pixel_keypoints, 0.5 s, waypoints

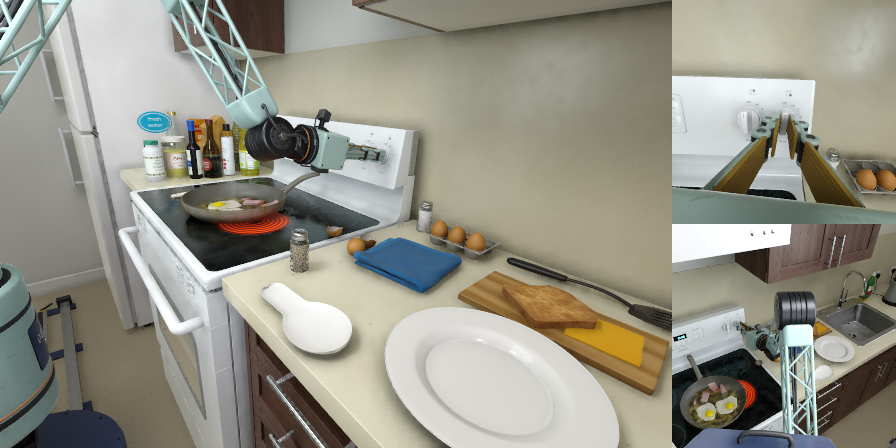R 110 -198 920, 74 -6 67, 63 40 -67, 14. Base. Camera 1259, 4 -93 -35

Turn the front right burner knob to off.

R507390499530393511547398487 B500500499
